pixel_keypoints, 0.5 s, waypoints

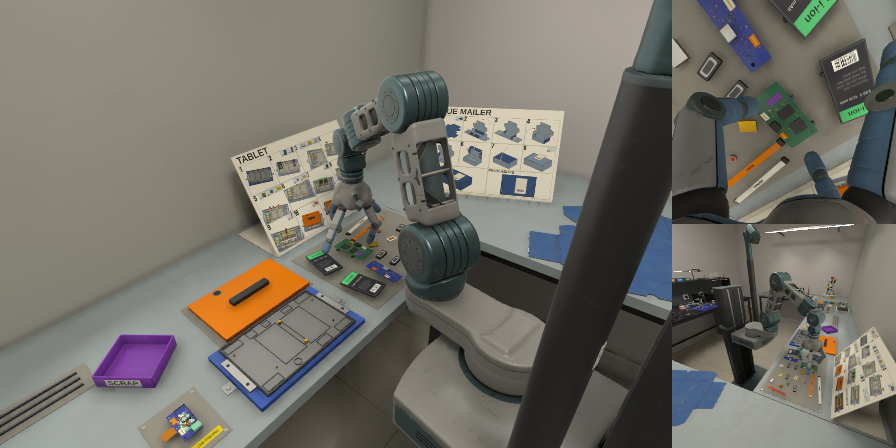R 48 23 1099, 5 86 51, -80 -27 54, 82, tips 0 -51 158, 124 0 138, 0 51 158, -124 0 138. Base. Camera 1473, -4 -86 -52

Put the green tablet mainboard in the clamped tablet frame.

R515459506532526501502506510t500499500i500500500m500500500r500500500
